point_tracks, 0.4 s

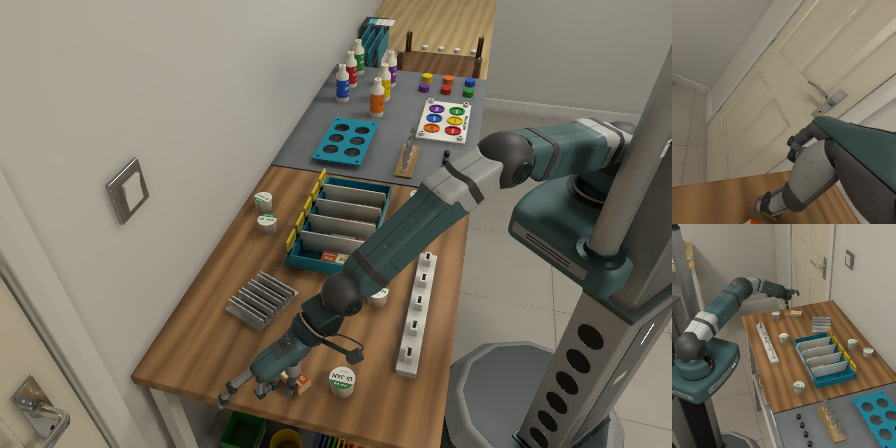R -124 308 914, -24 81 54, -84 11 -54, 67, tips 16 3 124, 21 42 64, 4 127 120. Base. Camera 866, -1 -76 -65
0: (277.2, 350.4, 0.849)
1: (287.0, 388.9, 0.937)
2: (242.6, 403.1, 0.890)
3: (0.016, 0.003, 0.124)
4: (0.021, 0.042, 0.064)
5: (0.004, 0.127, 0.120)
base: (0.000, 0.000, 0.000)

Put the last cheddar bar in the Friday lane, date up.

0: (289.9, 344.1, 0.866)
1: (298.4, 382.5, 0.954)
2: (255.2, 395.8, 0.908)
4: (0.020, 0.042, 0.064)
